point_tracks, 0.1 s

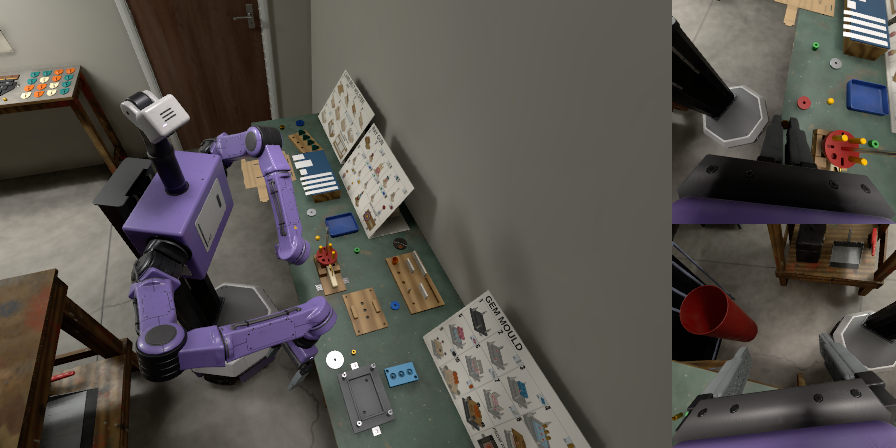R -143 385 926, -47 78 41, -62 -62 48, 94. L -168 81 1209, -23 3 97, 95 -22 23, 10. Base. Camera 1171, 4 -63 -78
0: (300.9, 338.2, 0.877)
1: (293.4, 385.4, 0.898)
2: (270.2, 350.1, 0.953)
10: (290.2, 247.6, 1.092)
11: (290.9, 245.2, 1.212)
12: (282.4, 247.2, 1.205)
base: (0.000, 0.000, 0.000)

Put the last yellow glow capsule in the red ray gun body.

0: (301.1, 338.1, 0.877)
1: (293.5, 385.2, 0.898)
2: (270.3, 350.0, 0.953)
10: (303.6, 253.5, 1.099)
11: (301.8, 251.1, 1.218)
12: (296.3, 252.4, 1.213)
